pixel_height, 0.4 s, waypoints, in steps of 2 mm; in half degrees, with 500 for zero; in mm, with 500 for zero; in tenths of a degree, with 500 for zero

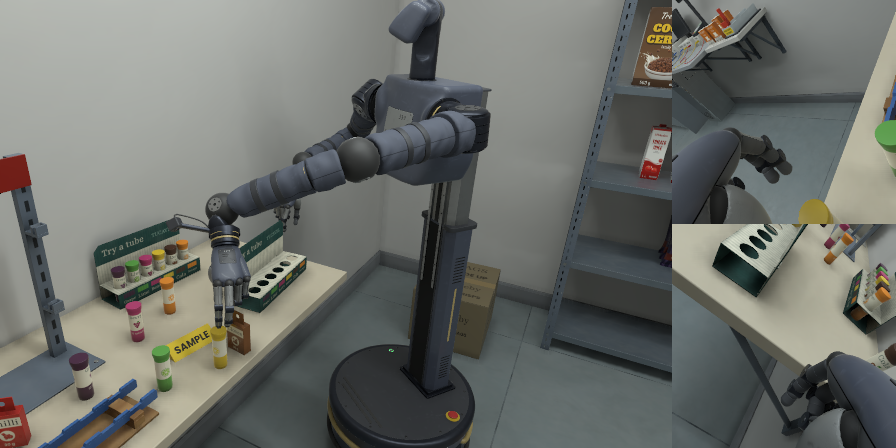R -134 660 1531, 0 100 0, -48 0 -88, 34, tips 15 13 124, 15 80 125, 7 43 75, -10 40 66, -21 39 59. L -218 570 851, -4 99 -14, -35 12 93, 60, tips 15 -9 124, 24 -84 125, 6 -85 125, -10 -40 66, -22 -39 60. Base. Camera 1502, 1 39 92, 100 -4 0

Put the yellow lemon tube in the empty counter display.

R289224421t500500500m500500499r500500500l500500500 L217316461500505501501t500500500i500500500m500500500l500500500 B500500500
